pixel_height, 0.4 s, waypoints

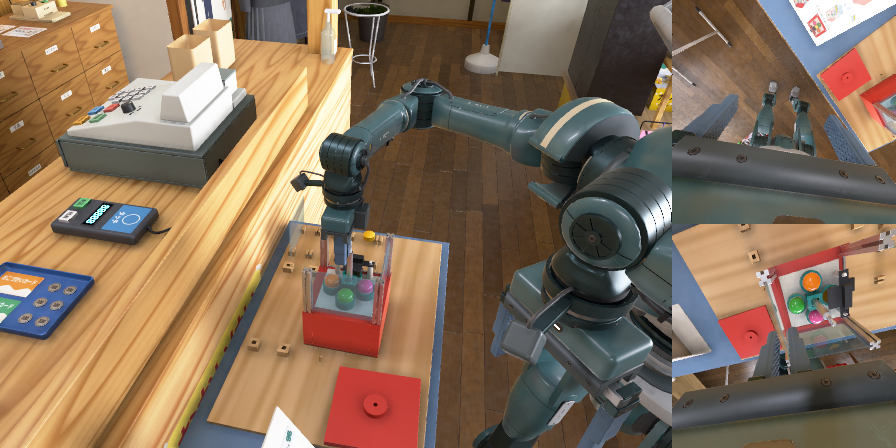R 16 612 706, 1 100 -1, 26 1 97, 13. L 205 428 295, 0 100 0, -42 0 91, 110. Base. Camera 876, 0 61 79, 100 -1 0

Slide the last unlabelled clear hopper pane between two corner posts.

R328223276500540499504 L542388448 B500500500
